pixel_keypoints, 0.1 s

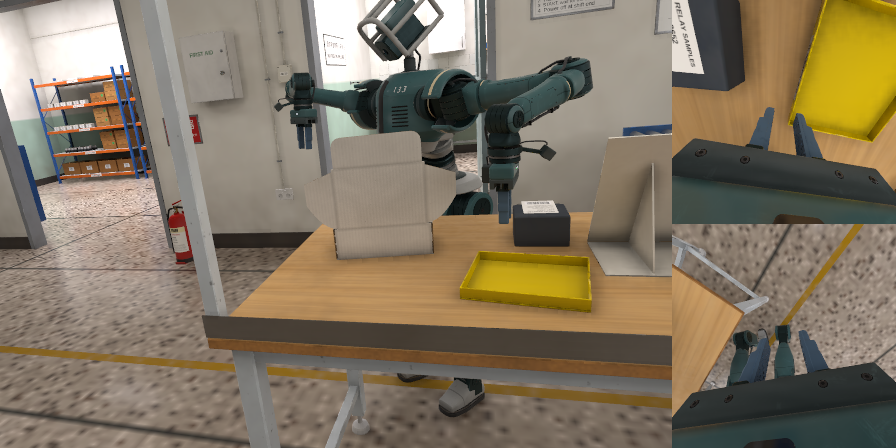R -106 -270 1597, 4 97 23, -53 -17 83, 41. L 371 -19 1018, 12 95 30, -44 32 -84, 28. Base. Camera 414, -11 -95 -28

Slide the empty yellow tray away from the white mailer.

R466328500 L672432484671518484674507484 B500500500
